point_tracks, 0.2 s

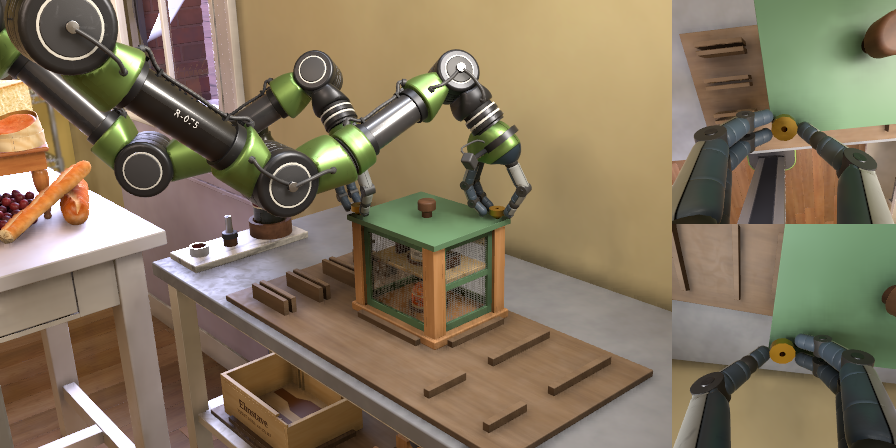R 273 -29 1412, 12 89 44, -80 -18 57, 26, tips 0 -23 145, 12 20 145, -12 19 145. L 39 -35 1471, 17 90 40, 44 29 -85, 26, tips 0 23 145, 12 -20 146, -12 -20 146. Base. Camera 688, -6 -94 -34
0: (492.6, 140.6, 1.359)
1: (507.7, 208.5, 1.399)
2: (483.0, 204.0, 1.425)
3: (0.000, -0.023, 0.145)
4: (0.012, 0.020, 0.145)
5: (-0.012, 0.019, 0.145)
10: (345.7, 139.4, 1.424)
11: (362.9, 206.6, 1.452)
12: (350.8, 199.7, 1.491)
13: (0.000, 0.023, 0.145)
14: (0.012, -0.020, 0.146)
15: (-0.012, -0.020, 0.146)
base: (0.000, 0.000, 0.000)

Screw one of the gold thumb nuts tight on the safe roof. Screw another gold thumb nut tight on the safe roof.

0: (499.9, 141.0, 1.355)
1: (509.2, 205.6, 1.412)
2: (483.9, 207.0, 1.412)
3: (0.000, -0.020, 0.145)
4: (0.012, 0.019, 0.145)
5: (-0.012, 0.019, 0.147)
10: (350.9, 140.3, 1.416)
11: (368.5, 204.2, 1.462)
12: (346.8, 201.9, 1.480)
13: (0.000, 0.020, 0.145)
14: (0.012, -0.017, 0.146)
15: (-0.012, -0.018, 0.146)
